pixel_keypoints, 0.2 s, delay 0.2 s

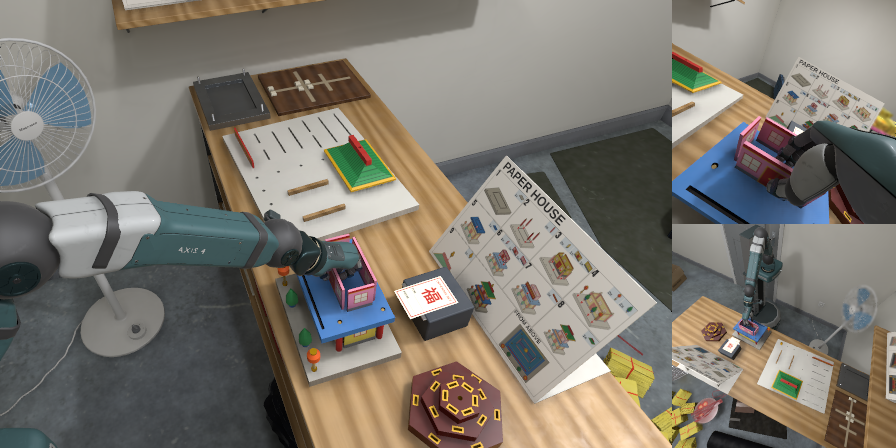R -4 97 965, -9 50 86, 96 -20 21, 16, tips 15 31 125, 24 62 126, 7 63 125. Base. Camera 928, 1 -70 -72

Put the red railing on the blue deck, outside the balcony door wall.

R492484470483526482498520478t500501500i500499500m500499500
